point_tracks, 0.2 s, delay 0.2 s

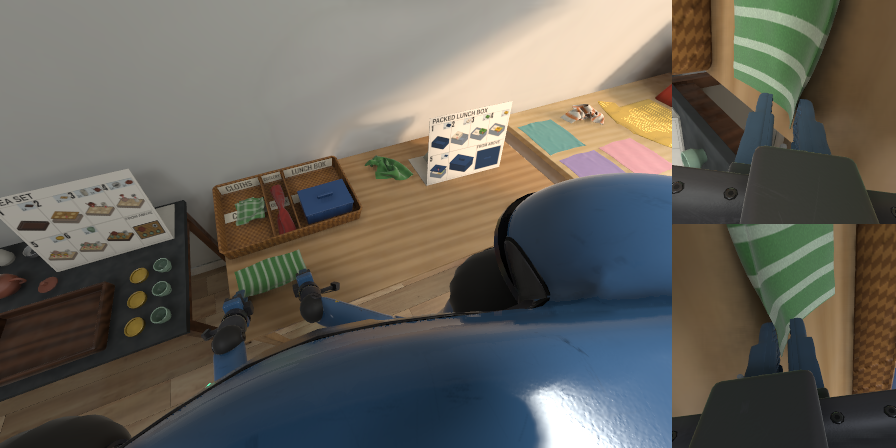R -119 187 830, -26 -20 95, -25 -93 -26, 12. L -331 257 786, -25 -19 95, 25 93 26, 20. Base. Camera 1597, 0 -52 -85
0: (307.3, 288.9, 0.716)
1: (304.1, 277.3, 0.834)
2: (301.6, 269.8, 0.825)
10: (235.0, 316.2, 0.673)
11: (242.8, 300.9, 0.792)
12: (238.7, 291.1, 0.781)
base: (0.000, 0.000, 0.000)

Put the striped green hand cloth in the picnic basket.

0: (308.1, 292.3, 0.705)
1: (305.6, 282.2, 0.824)
2: (302.3, 272.3, 0.815)
10: (234.8, 319.9, 0.662)
11: (243.4, 305.1, 0.782)
12: (239.3, 295.0, 0.773)
